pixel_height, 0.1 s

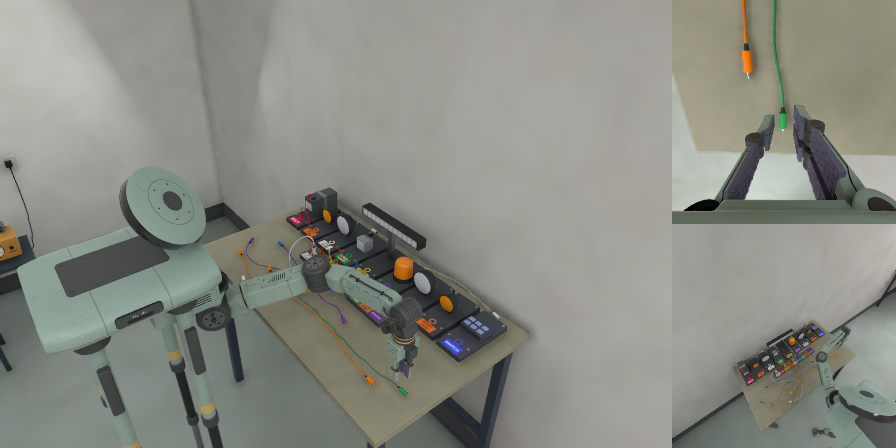R 177 1227 1054, -1 100 1, 80 0 60, 24. Base. Camera 1301, -1 55 84, 100 1 0

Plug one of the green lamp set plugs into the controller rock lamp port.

R400375063500499500500 B500500500
